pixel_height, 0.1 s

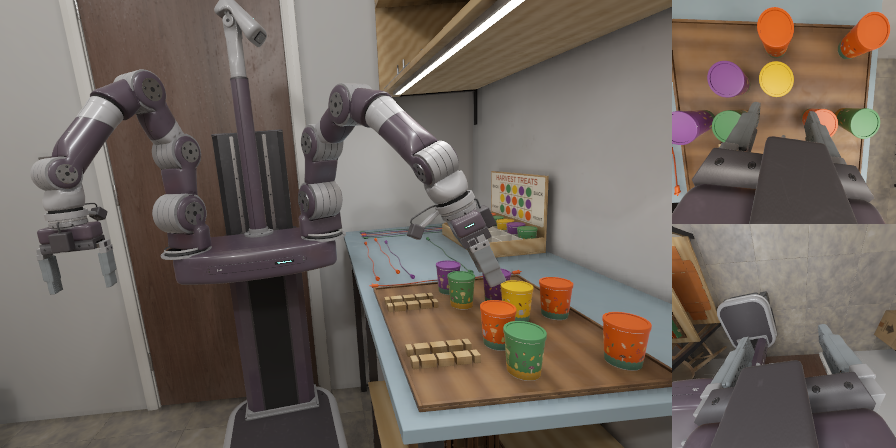R -541 218 676, 0 100 0, -99 0 -17, 94. L 266 234 612, 41 91 -6, -14 0 -99, 65. Base. Camera 347, -2 20 98, 100 8 0

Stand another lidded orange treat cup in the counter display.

R082282129500500500500 L489282109499508500500 B500500500
